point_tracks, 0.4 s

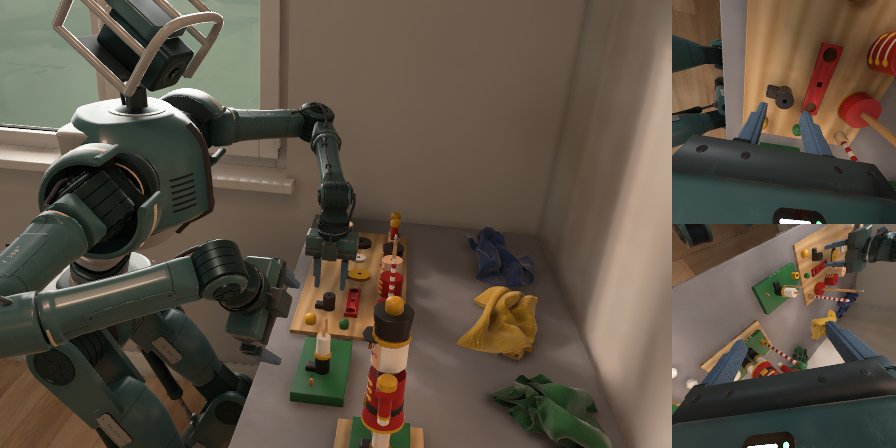R -82 146 933, 29 43 85, 21 -90 38, 110. L -13 131 1376, -5 91 41, 99 10 -10, 46. Base. Camera 1501, 5 -91 -41
0: (248.5, 293.1, 0.831)
1: (270.5, 361.3, 0.909)
2: (291.4, 279.2, 0.958)
10: (331.8, 233.2, 1.327)
11: (343.6, 283.2, 1.373)
12: (314.6, 279.9, 1.380)
base: (0.000, 0.000, 0.000)

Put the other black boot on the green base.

0: (248.4, 293.2, 0.831)
1: (270.3, 361.4, 0.909)
2: (291.3, 279.3, 0.958)
10: (331.8, 236.6, 1.337)
11: (343.7, 286.1, 1.383)
12: (314.8, 282.8, 1.390)
